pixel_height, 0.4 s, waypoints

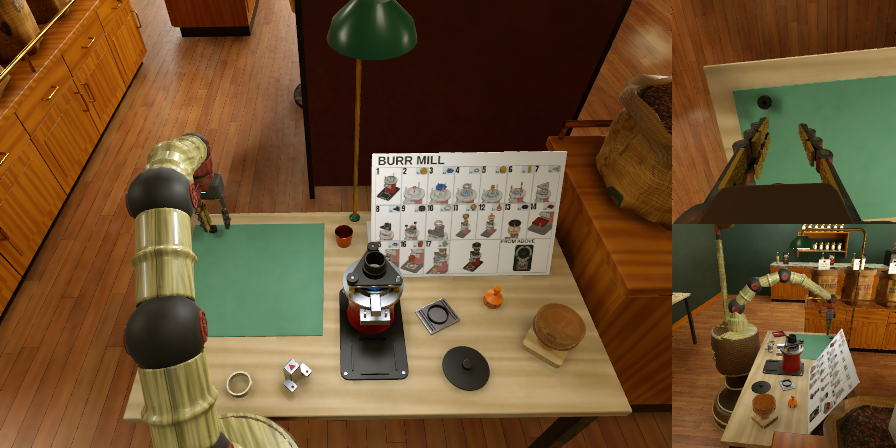R -370 996 900, 1 100 -1, 100 -1 -4, 47. Base. Camera 1084, -1 75 67, 100 1 0

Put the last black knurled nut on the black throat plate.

R209217063501500501500
